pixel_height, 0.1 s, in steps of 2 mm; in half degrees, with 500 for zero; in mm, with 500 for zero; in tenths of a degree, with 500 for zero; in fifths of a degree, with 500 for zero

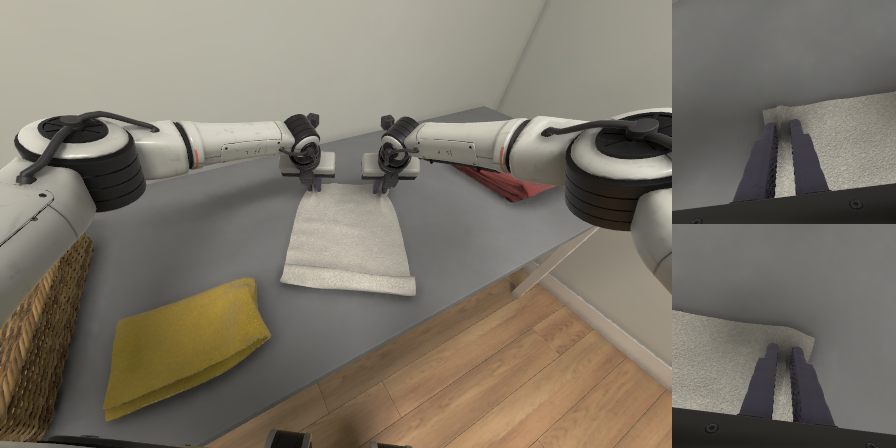R 128 435 568, 1 85 52, 100 0 -2, 15. L -64 435 579, 2 85 52, 100 0 -5, 15. Base. Head 6 46. Camera 1235, 0 72 70, 100 0 0

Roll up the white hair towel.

R378188398499500500497 L314187398499500500497 B500500500
